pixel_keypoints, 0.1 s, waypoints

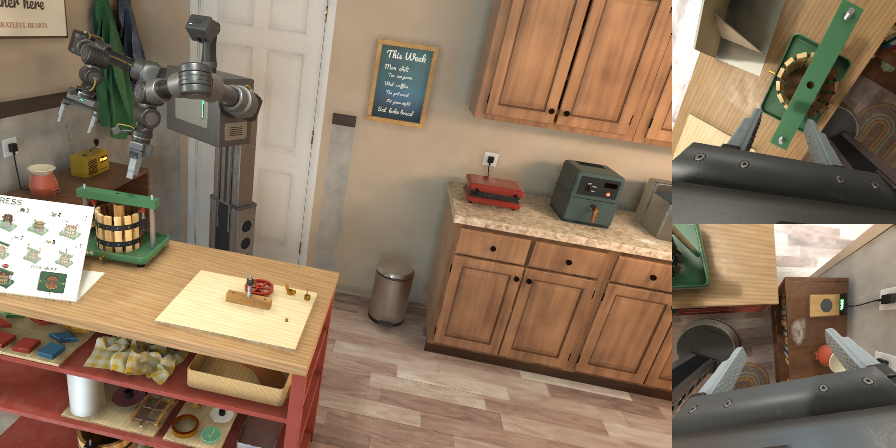R -1067 -406 1987, -38 91 14, -92 -36 -16, 110. L -717 -179 1713, -32 92 22, -14 -27 95, 60. Base. Camera 908, 13 -92 -38

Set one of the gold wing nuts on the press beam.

R249309500256360500224342500 L323389499314434490313439500 B500500500
